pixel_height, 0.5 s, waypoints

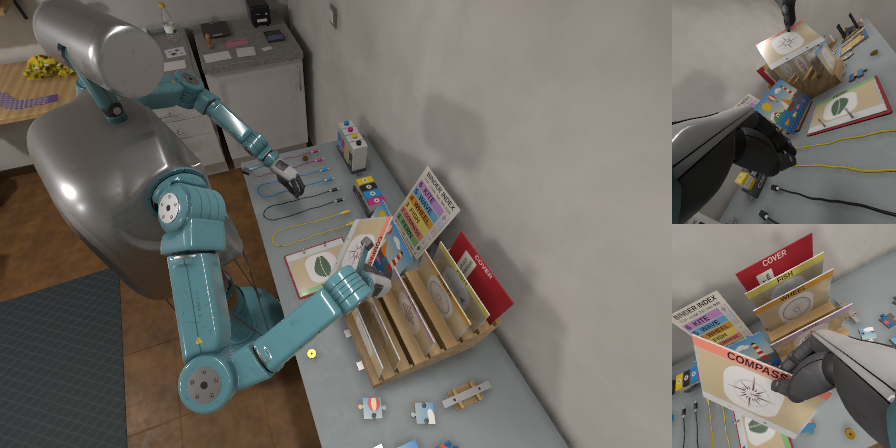R 83 720 398, -18 59 79, 79 56 -24, 0, tips 15 39 124, 20 50 125, 3 51 124. L -132 899 795, 32 93 -19, -80 37 47, 0, tips 15 -41 124, 21 -51 125, 4 -49 125. Base. Camera 1020, 1 80 59, 100 -1 0

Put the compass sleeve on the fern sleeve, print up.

R330267184524543551501t504529486i499480490m501491495 L296193122t501497499i500503499m500500500
